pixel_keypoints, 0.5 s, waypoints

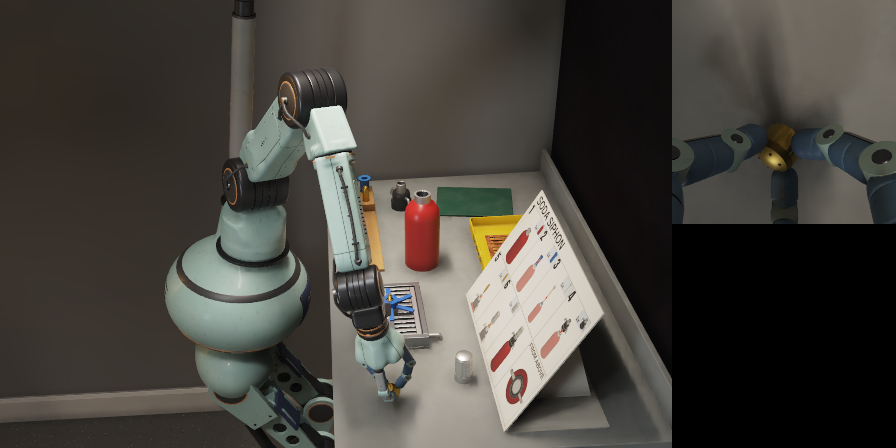R 107 307 1576, 26 78 57, 73 23 -65, 20, tips 0 -21 146, 12 7 145, -17 10 146. Base. Camera 1124, -5 -85 -52

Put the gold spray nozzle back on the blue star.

R564660510553731500563740508t500509496i492496496m511490493 B500500500
